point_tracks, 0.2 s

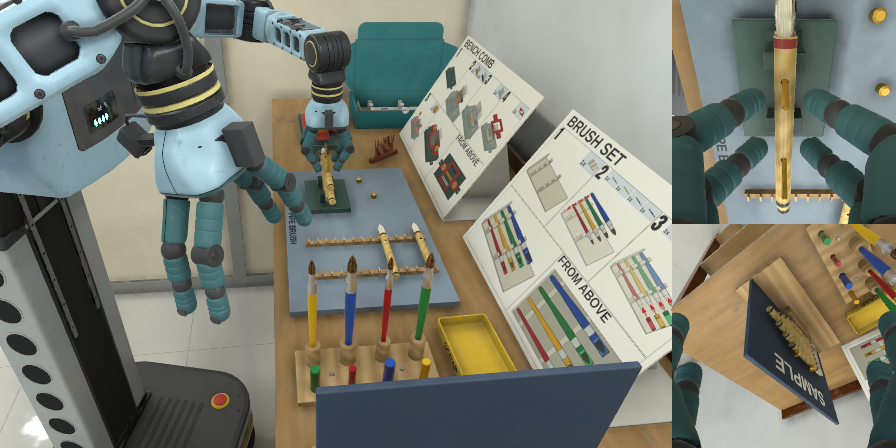R -78 26 446, 24 82 52, 46 -57 68, 112, tips 19 -66 131, 19 66 131, -19 66 131, -19 -66 131. L -19 -129 1025, -2 82 57, 99 -5 10, 22, tips 19 19 131, 19 -19 131, -19 -19 131, -19 19 131. Base. Camera 583, 2 -82 -57
0: (195.2, 128.7, 0.384)
1: (199.6, 302.0, 0.402)
2: (286.0, 211.1, 0.491)
3: (0.019, -0.066, 0.131)
4: (0.019, 0.066, 0.131)
5: (-0.019, 0.066, 0.131)
6: (-0.019, -0.066, 0.131)
10: (326.1, 103.9, 0.956)
11: (335.8, 159.5, 1.027)
12: (315.5, 160.2, 1.023)
13: (0.019, 0.019, 0.131)
14: (0.019, -0.019, 0.131)
15: (-0.019, -0.019, 0.131)
16: (-0.019, 0.019, 0.131)
base: (0.000, 0.000, 0.000)

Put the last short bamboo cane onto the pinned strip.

0: (195.1, 128.9, 0.384)
1: (199.6, 302.1, 0.402)
2: (286.0, 211.1, 0.491)
10: (327.9, 100.9, 0.917)
11: (338.3, 158.9, 0.988)
12: (316.3, 159.7, 0.984)
14: (0.019, -0.020, 0.131)
15: (-0.019, -0.020, 0.131)
16: (-0.019, 0.020, 0.131)
